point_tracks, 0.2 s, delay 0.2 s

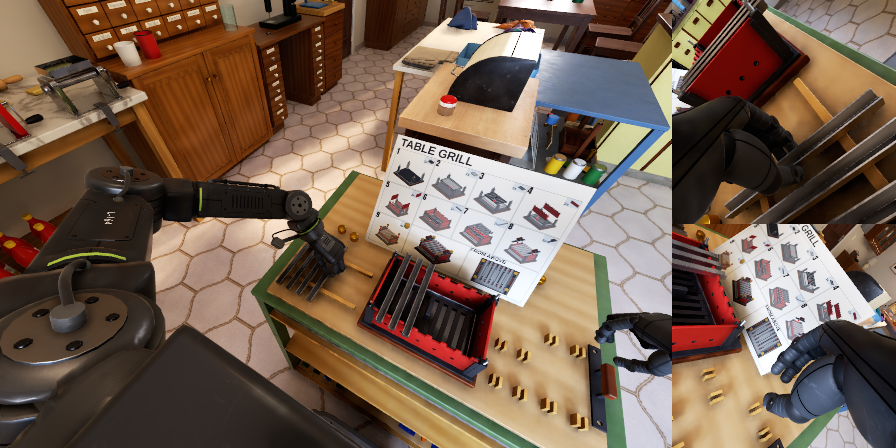R 414 186 403, -1 57 82, -10 -81 57, 18, tips 13 24 104, 20 55 106, 6 55 106, -8 34 55, -18 33 49. L -18 118 698, 0 66 76, -87 -37 32, 10, tips 13 -28 105, 20 -50 106, 5 -51 105, -8 -33 54, -18 -33 48. Base. Head 29 49. Camera 641, 0 -66 -75
0: (704.3, 327.4, 0.305)
1: (622.8, 362.5, 0.393)
2: (605.2, 335.0, 0.414)
3: (0.013, 0.024, 0.104)
4: (0.020, 0.055, 0.106)
5: (0.006, 0.055, 0.106)
6: (-0.008, 0.034, 0.055)
7: (-0.018, 0.033, 0.049)
10: (326.9, 240.7, 0.608)
11: (322.9, 266.5, 0.703)
12: (332.9, 271.5, 0.693)
13: (0.013, -0.028, 0.105)
14: (0.020, -0.050, 0.106)
15: (0.005, -0.051, 0.105)
16: (-0.008, -0.033, 0.054)
17: (-0.018, -0.033, 0.048)
base: (0.000, 0.000, 0.000)
head: (0.515, 0.850)

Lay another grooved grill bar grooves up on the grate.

0: (704.5, 327.6, 0.305)
1: (622.9, 362.5, 0.393)
2: (605.3, 335.1, 0.414)
5: (0.006, 0.054, 0.105)
6: (-0.008, 0.034, 0.054)
7: (-0.018, 0.034, 0.048)
10: (326.8, 237.7, 0.599)
11: (324.4, 265.1, 0.692)
12: (331.2, 268.5, 0.686)
13: (0.014, -0.037, 0.102)
14: (0.019, -0.044, 0.104)
15: (0.005, -0.047, 0.103)
16: (-0.008, -0.033, 0.051)
17: (-0.017, -0.033, 0.046)
